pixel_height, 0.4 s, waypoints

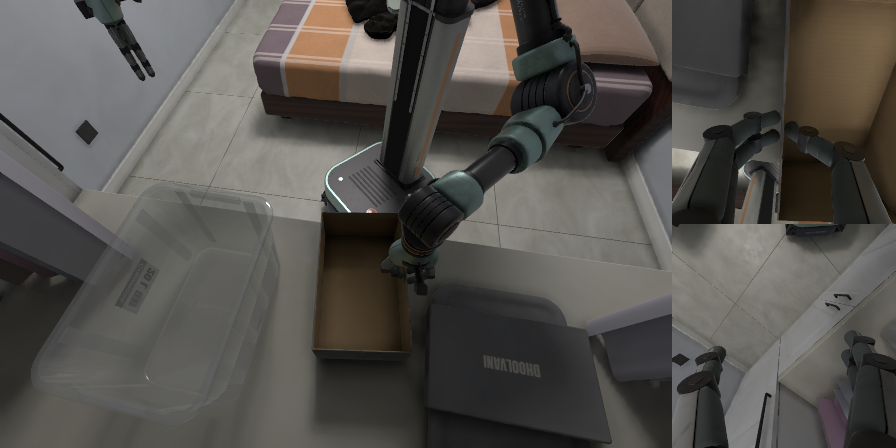R -501 417 728, 0 100 0, 57 0 -82, 126, tips 0 -75 146, 12 74 147, -12 74 147. L 127 623 241, 0 100 0, -100 0 4, 4, tips 0 9 141, 12 -12 143, -12 -12 143. Camera 731, -3 86 51, 100 3 0

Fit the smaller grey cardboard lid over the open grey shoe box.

R135056314500500500500 L403275099500500500517t500511505i500494503m500494503
